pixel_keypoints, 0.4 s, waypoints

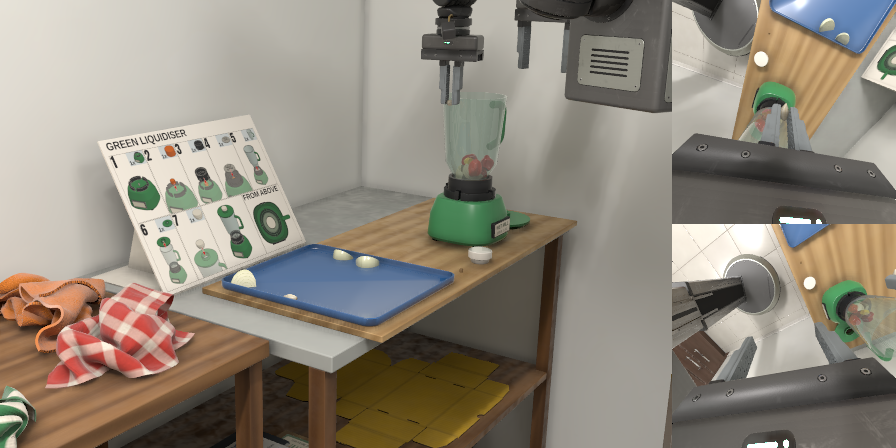R 370 -284 1538, -1 96 27, -64 -21 74, 82. L 222 -245 1689, -1 96 26, -89 -13 43, 11. Camera 534, 1 -96 -26

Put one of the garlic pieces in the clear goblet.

R711156500730263500683257500 L635192540626282539638283541
